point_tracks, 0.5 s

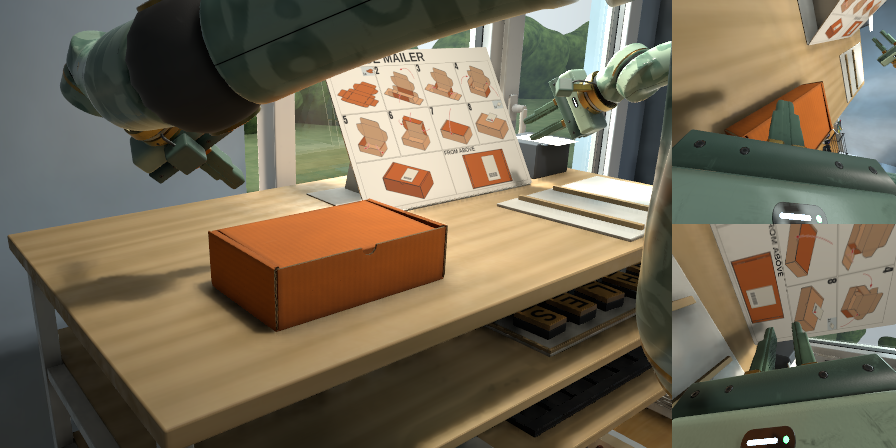R 371 -181 1191, -54 30 79, -32 -94 14, 22. L -130 -60 806, 50 44 74, 81 -54 -23, 0. Base. Camera 322, 0 -95 -31
0: (588.5, 96.9, 1.096)
1: (538.0, 136.5, 1.188)
2: (529.7, 115.9, 1.194)
10: (165.0, 122.1, 0.717)
11: (237.8, 171.0, 0.803)
12: (225.5, 179.8, 0.808)
base: (0.000, 0.000, 0.000)

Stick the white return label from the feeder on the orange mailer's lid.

0: (588.5, 96.9, 1.096)
1: (538.0, 136.6, 1.188)
2: (529.8, 115.9, 1.194)
10: (165.1, 122.0, 0.717)
11: (238.4, 170.6, 0.803)
12: (225.1, 180.2, 0.808)
base: (-0.007, -0.060, -0.009)
